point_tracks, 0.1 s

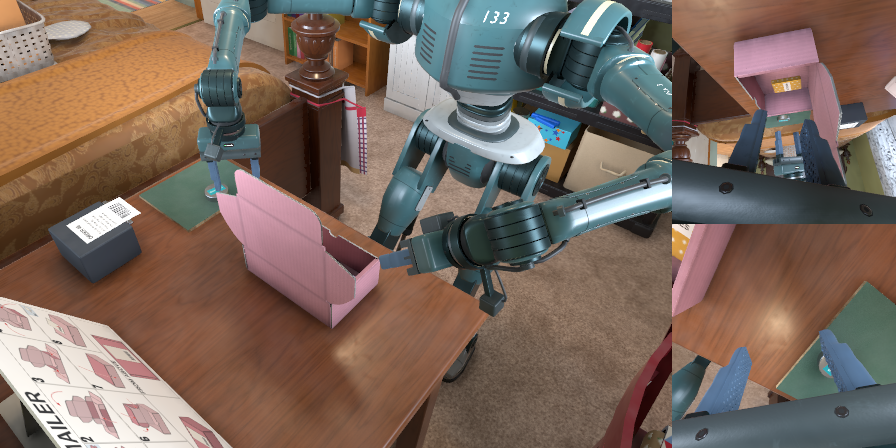R -199 -84 991, 0 72 69, -99 8 -8, 66. L 93 51 728, -54 20 82, -81 15 -57, 33. Base. Camera 724, 0 -73 -68
0: (227.1, 130.6, 0.908)
1: (257.7, 179.7, 0.995)
2: (214.6, 182.9, 0.988)
10: (457.7, 244.1, 0.630)
11: (384.0, 261.0, 0.713)
12: (410.3, 254.0, 0.744)
base: (0.000, 0.000, 0.000)

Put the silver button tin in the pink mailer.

0: (214.8, 126.4, 0.947)
1: (244.0, 169.8, 1.044)
2: (204.0, 181.3, 1.016)
10: (457.6, 244.2, 0.631)
11: (383.9, 261.1, 0.713)
12: (410.2, 254.1, 0.744)
